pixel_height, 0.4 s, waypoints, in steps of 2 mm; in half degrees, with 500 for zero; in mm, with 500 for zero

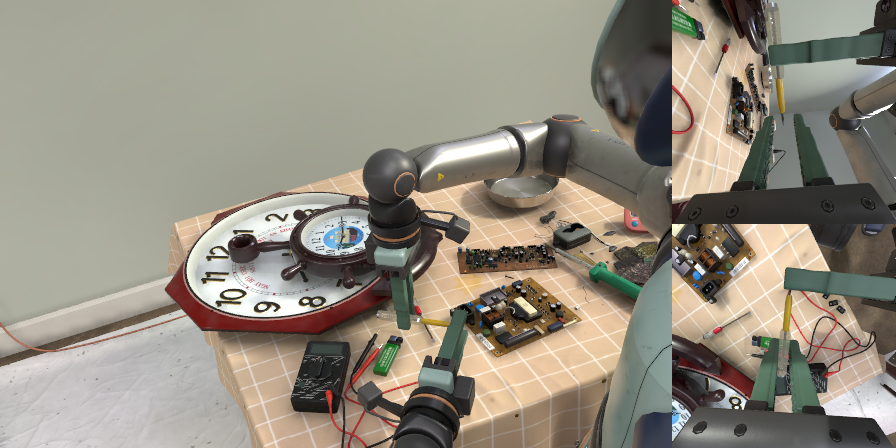R 14 612 699, 0 100 0, -36 0 -93, 12. L 85 616 666, 36 0 93, -1 -100 0, 24. Camera 1247, -8 53 84, 99 14 0

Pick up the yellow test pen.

R405315318500500500488 L459325315499500499500
